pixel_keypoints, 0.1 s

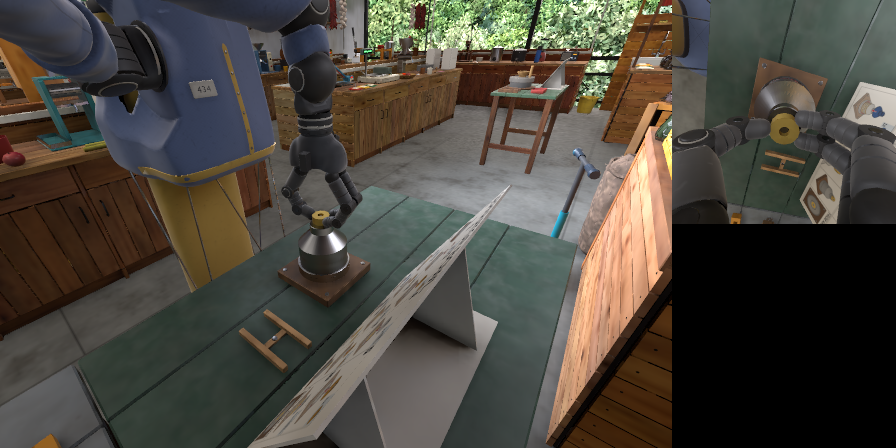R -30 -9 615, 3 85 52, 89 22 -40, 27, tips 0 -27 159, 15 22 159, -15 24 160. Base. Camera 452, -3 -85 -52

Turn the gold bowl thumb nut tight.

R482407499474488499497495500t500497500i500502500m500503500 B500500500
